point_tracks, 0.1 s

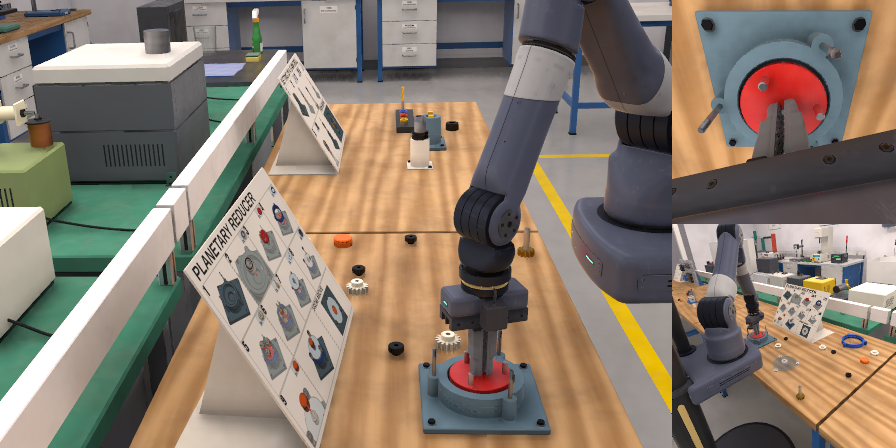R 205 199 1129, 3 93 35, 97 -11 21, 5. Base. Camera 655, -3 -93 -36
0: (483.4, 287.1, 1.086)
1: (472.1, 365.4, 1.126)
2: (488.6, 362.8, 1.131)
base: (0.000, 0.000, 0.000)

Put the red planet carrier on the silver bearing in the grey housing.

0: (483.6, 290.7, 1.088)
1: (474.0, 368.4, 1.128)
2: (487.2, 366.4, 1.133)
